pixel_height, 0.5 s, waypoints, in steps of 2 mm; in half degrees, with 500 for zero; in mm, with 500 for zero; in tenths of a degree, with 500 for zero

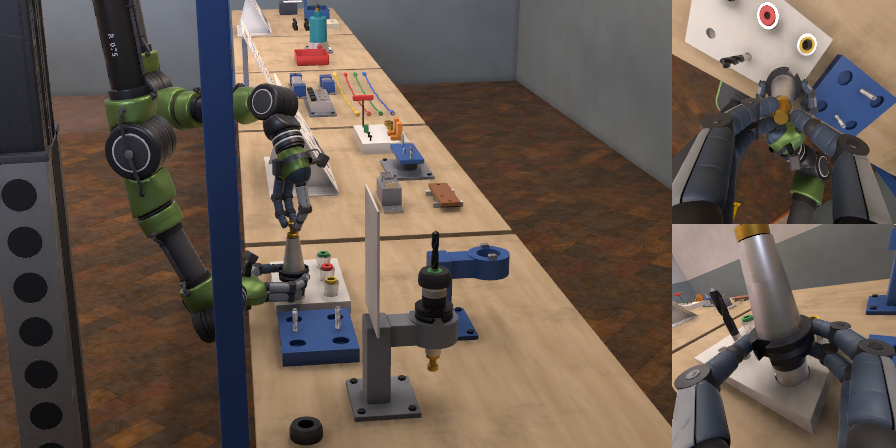R -99 766 1872, 77 4 64, 63 14 -76, 51, tips 0 -38 145, 12 34 146, -12 26 145. L -94 650 1874, -2 100 1, 54 2 -84, 12, tips 0 15 145, 12 -14 146, -12 -15 146. Base. Camera 1640, 0 33 94, 100 1 0

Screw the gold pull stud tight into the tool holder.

R291275437500500500485t500532492i500472491m500477491 L292221495498563499488t500487495i500513495m500511496 B500500500
